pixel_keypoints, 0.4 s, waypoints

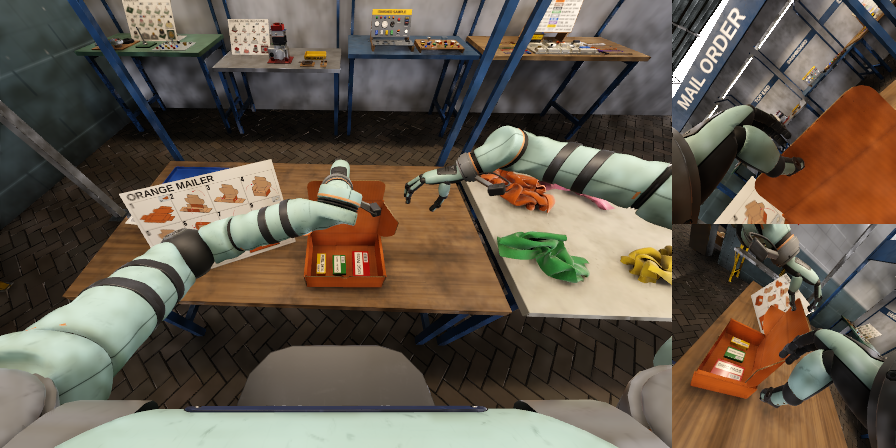R 216 -53 570, -19 70 69, -93 -36 10, 49, tips 13 8 104, 18 70 105, 3 70 105. L 13 -111 581, -1 10 99, 0 99 -10, 31, tips 13 -17 105, 18 -61 105, 4 -61 105. Base. Head 0 50. Camera 1496, 0 -62 -79

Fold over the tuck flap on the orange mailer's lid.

R608405500594474501571462499t500500500i500500500m500500500 L506418512504451513504427508t500498500i500501500m500501500 B500500500
